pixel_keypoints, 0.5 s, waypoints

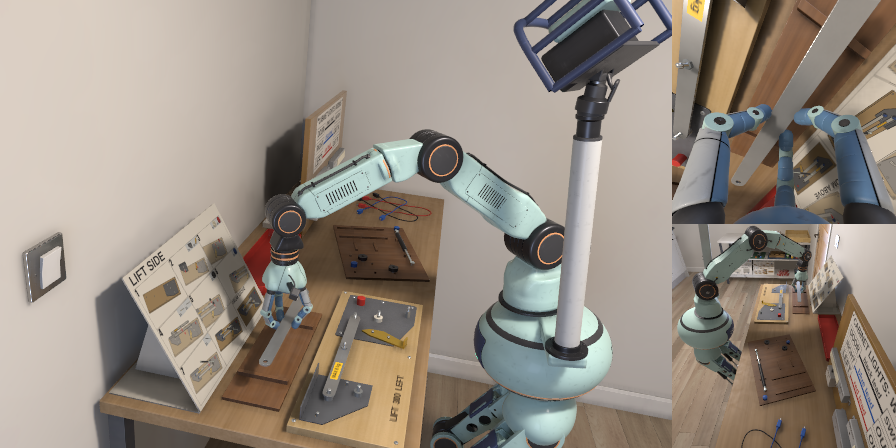R -116 215 1302, -4 93 37, -98 -12 18, 28, tips 0 -25 147, 16 12 144, -16 12 144. Base. Camera 784, 9 -92 -38

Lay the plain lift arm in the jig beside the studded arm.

R518582500523654501508651499t500508497i498496499m501495499 B500500500
